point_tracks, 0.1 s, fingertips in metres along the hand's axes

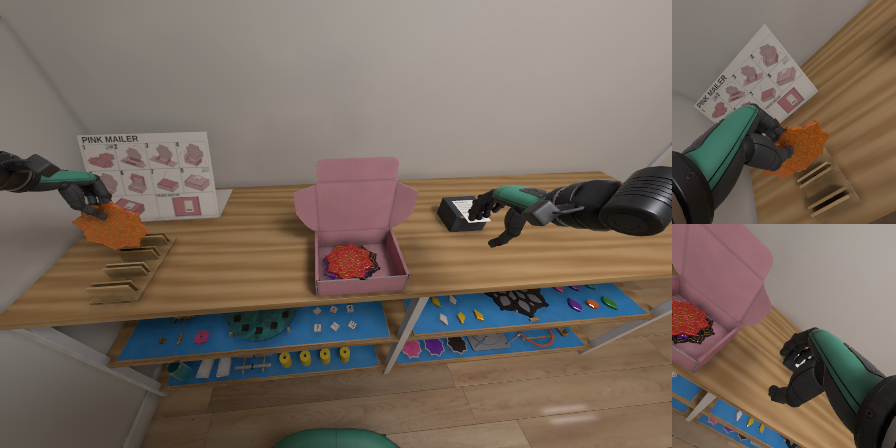R 312 9 471, -4 59 80, -18 -79 58, 52, tips 15 13 124, 21 80 125, 4 81 125, -13 81 122, -27 83 109. L -546 -26 526, -1 73 68, -1 68 -73, 0, tips 16 -39 123, 19 -56 126, 4 -53 125, -12 -50 120, -27 -49 109. Base. Head 0 37. Camera 546, 0 -74 -67
0: (524.6, 185.6, 0.374)
1: (493.7, 241.7, 0.450)
2: (474.4, 213.9, 0.492)
3 thumb: (0.015, 0.013, 0.124)
4 index: (0.021, 0.080, 0.125)
5 middle: (0.004, 0.081, 0.125)
6 ring: (-0.013, 0.081, 0.122)
7 little: (-0.027, 0.083, 0.109)
10: (61.0, 165.4, 0.445)
11: (99.3, 214.6, 0.519)
12: (105.9, 209.1, 0.534)
13 thumb: (0.016, -0.039, 0.123)
14 index: (0.019, -0.056, 0.126)
15 middle: (0.004, -0.053, 0.125)
16 ring: (-0.012, -0.050, 0.120)
17 little: (-0.027, -0.049, 0.109)
base: (0.000, 0.000, 0.000)
head: (0.001, 0.649)

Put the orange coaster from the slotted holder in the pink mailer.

0: (524.8, 185.6, 0.375)
1: (493.9, 241.7, 0.450)
2: (474.6, 213.9, 0.492)
5 middle: (0.003, 0.080, 0.126)
7 little: (-0.027, 0.082, 0.109)
10: (69.8, 172.9, 0.423)
11: (108.5, 223.3, 0.496)
12: (115.9, 217.4, 0.511)
13 thumb: (0.016, -0.066, 0.110)
14 index: (0.020, -0.035, 0.117)
15 middle: (0.005, -0.045, 0.121)
16 ring: (-0.012, -0.048, 0.120)
head: (0.002, 0.649)
